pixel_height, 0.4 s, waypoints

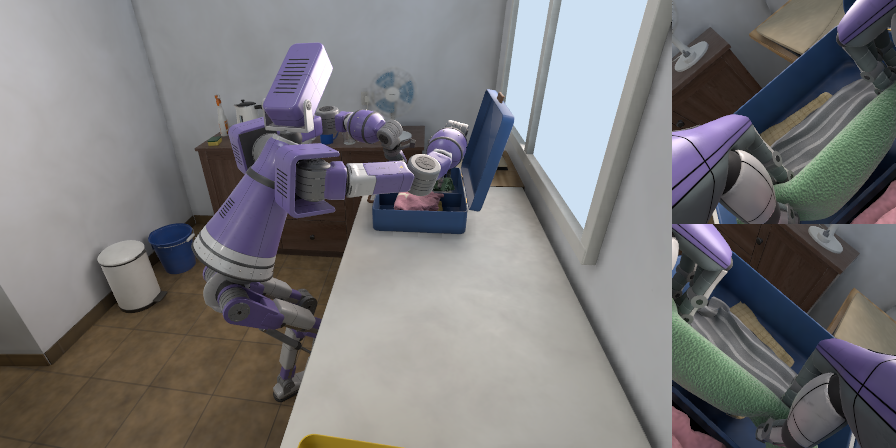R 351 611 1342, -5 98 -21, 4 21 98, 7, tips 25 27 126, 17 52 126, 3 47 126, -13 47 121. L 199 611 1374, -5 98 -21, -36 -22 -91, 10, tips 10 -24 126, 24 -48 125, 4 -50 127, -13 -48 122. Base. Camera 690, -4 49 87, 100 7 0

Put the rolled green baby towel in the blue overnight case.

R440183077499500500493t493528491i502485495m501494496r500500500 L398182076500500500491t508467490i496511496m501510495r501504498 B500500500
